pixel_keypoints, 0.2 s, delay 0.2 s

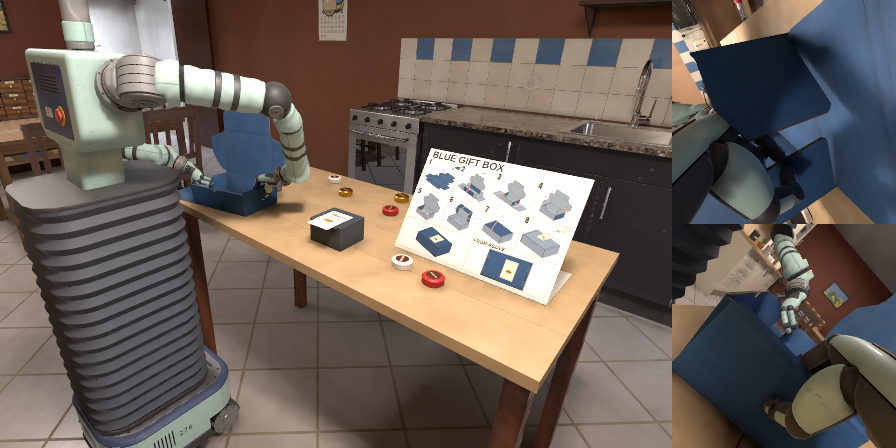R -261 -93 1417, -33 75 57, -77 -57 30, 4, tips 12 32 102, 17 48 104, 2 49 104. L -470 -159 1568, 65 25 72, -61 -39 69, 0, tips 16 -35 89, 16 -46 91, 5 -38 53. Base. Camera 545, 1 -91 -41

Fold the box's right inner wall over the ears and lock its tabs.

R432416499425459501422456499t505529484i500477488m501489494 L349421500376436500378438500t500486489i502511493m500500500
